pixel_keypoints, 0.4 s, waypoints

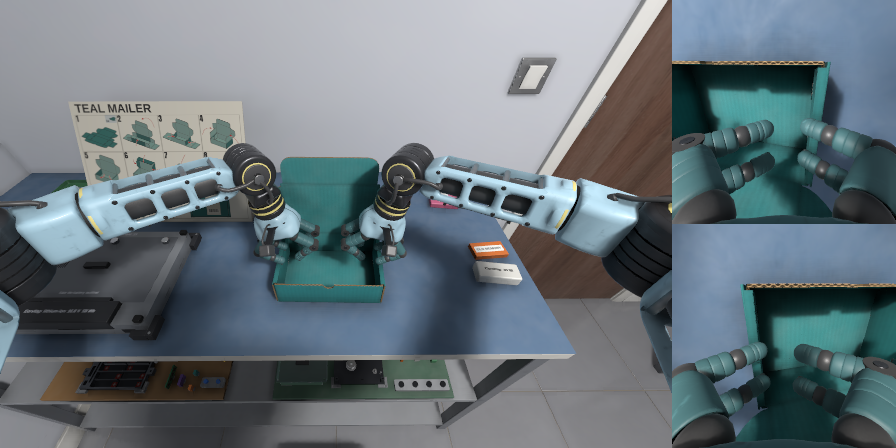R 64 67 584, -22 69 69, -97 -17 -14, 23, tips 19 -23 114, 19 16 109, -19 16 109, -19 -22 114. L -88 66 586, 22 69 69, -98 15 17, 23, tips 19 22 113, 19 -17 109, -19 -17 109, -19 22 113. Base. Head 0 45. Camera 1379, 0 -71 -71

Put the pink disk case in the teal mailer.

R577471414570541428543537431t500497496i500509501m500509501r500496496 L407469419416538431443535433t500504496i500491501m500491501r500504496 B500500500 E499500
